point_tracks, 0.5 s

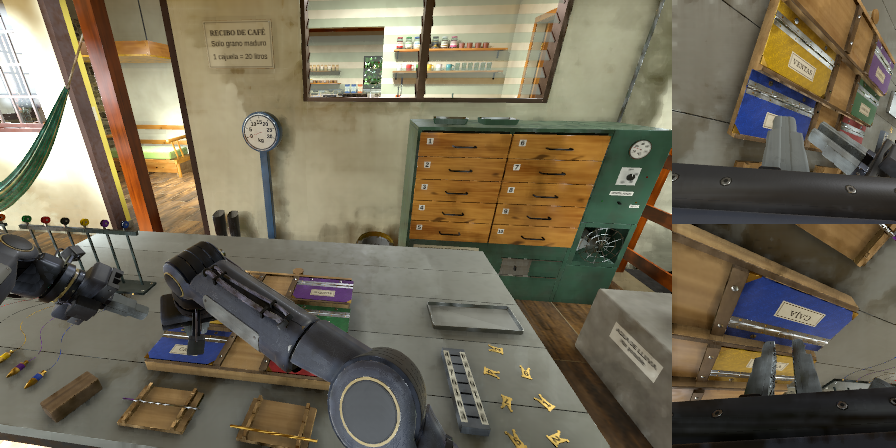R -283 212 611, -32 64 70, -88 6 -46, 15. L -393 177 604, 56 54 63, 76 -63 -14, 0. Camera 531, 0 -91 -41
0: (195.8, 300.0, 0.528)
1: (205.1, 325.2, 0.620)
2: (186.2, 329.0, 0.603)
10: (73.0, 287.1, 0.528)
11: (142.6, 308.1, 0.603)
12: (136.0, 313.9, 0.605)

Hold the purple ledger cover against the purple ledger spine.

0: (176.3, 318.8, 0.482)
1: (191.1, 350.0, 0.567)
2: (174.1, 364.3, 0.541)
10: (71.1, 288.5, 0.526)
11: (141.6, 309.8, 0.598)
12: (135.0, 315.6, 0.601)
